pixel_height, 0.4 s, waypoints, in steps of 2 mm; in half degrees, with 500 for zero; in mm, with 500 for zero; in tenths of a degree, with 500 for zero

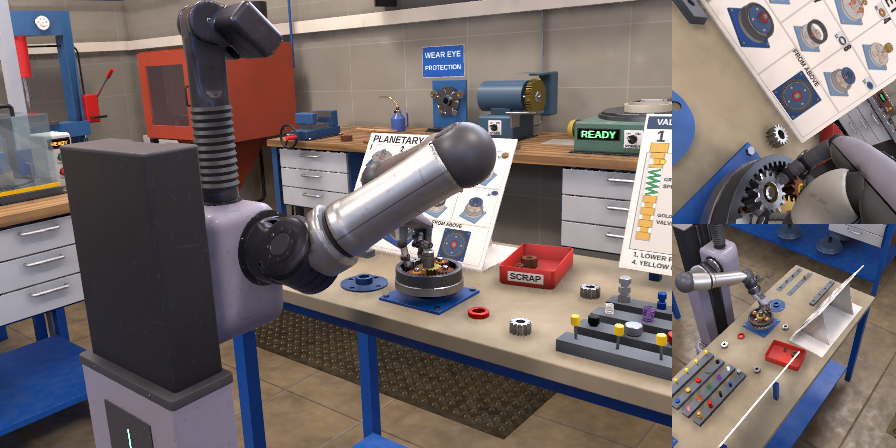R 130 398 1255, 4 100 -4, 68 0 73, 16, tips 14 19 104, 13 57 105, 5 38 53, -8 36 47. Base. Camera 1268, -2 24 97, 100 6 0

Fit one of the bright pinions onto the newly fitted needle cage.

R414263431490500488485t501515496i502486496m500500500r500500500 B501500500
